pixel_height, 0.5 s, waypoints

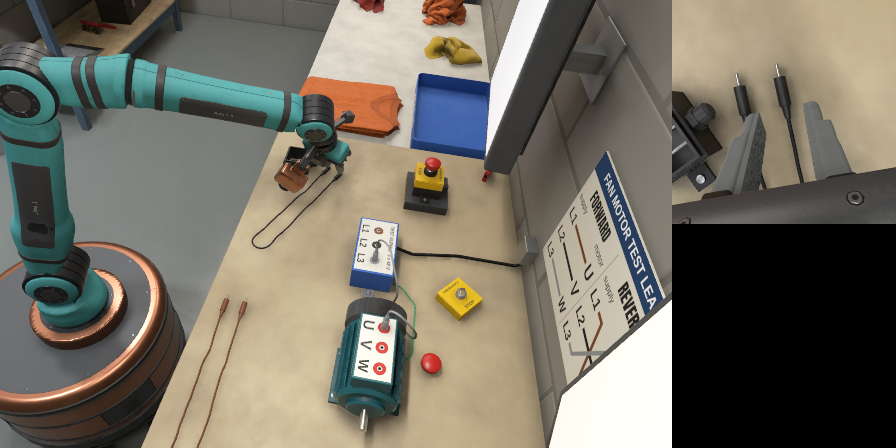R 44 776 910, 24 91 35, 83 0 -56, 31. Camera 837, 5 74 67, 100 -6 0

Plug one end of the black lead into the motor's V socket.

R336174016501500500494
